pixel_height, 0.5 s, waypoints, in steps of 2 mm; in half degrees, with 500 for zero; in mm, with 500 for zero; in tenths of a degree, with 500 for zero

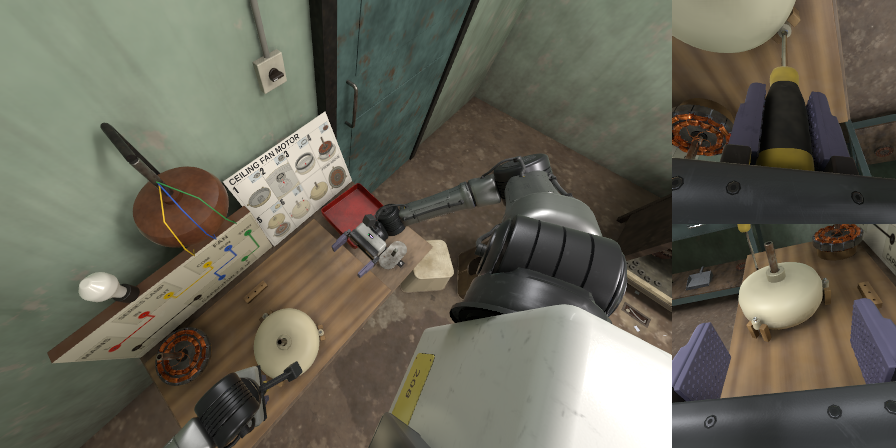R 35 674 215, -73 9 -68, -68 0 73, 94. L -173 655 -92, -1 100 -1, 27 -1 -96, 29. Base. Camera 1674, 0 90 44, 100 0 0

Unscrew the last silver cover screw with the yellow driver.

R348258500 L258390508502368500471 B500500500
